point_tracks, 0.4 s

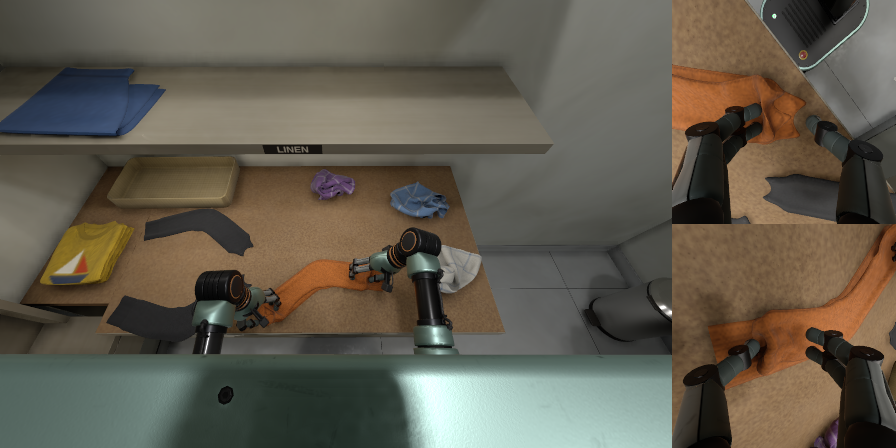R 81 156 760, -48 46 74, -87 -35 -35, 51, tips 0 -36 146, 12 32 146, -12 32 146. L -202 252 714, 14 52 84, -69 66 -30, 48, tips 0 33 146, 12 -32 147, -12 -32 147. Base. Head 0 58. Camera 1564, 0 -53 -85
0: (387.5, 261.0, 0.671)
1: (371.7, 278.3, 0.773)
2: (352.0, 271.9, 0.748)
3: (0.000, -0.036, 0.146)
4: (0.012, 0.032, 0.146)
5: (-0.012, 0.032, 0.146)
10: (244.3, 301.2, 0.613)
11: (253.7, 321.9, 0.704)
12: (272.4, 303.3, 0.724)
13: (0.000, 0.033, 0.146)
14: (0.012, -0.032, 0.147)
15: (-0.012, -0.032, 0.147)
base: (0.000, 0.000, 0.000)
head: (0.001, 1.012)

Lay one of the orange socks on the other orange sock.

0: (389.2, 259.7, 0.664)
1: (373.9, 277.4, 0.766)
2: (354.0, 271.2, 0.743)
3: (0.000, -0.035, 0.146)
5: (-0.012, 0.033, 0.146)
10: (242.4, 300.7, 0.606)
11: (252.1, 321.8, 0.697)
12: (271.2, 302.9, 0.717)
head: (0.000, 1.011)
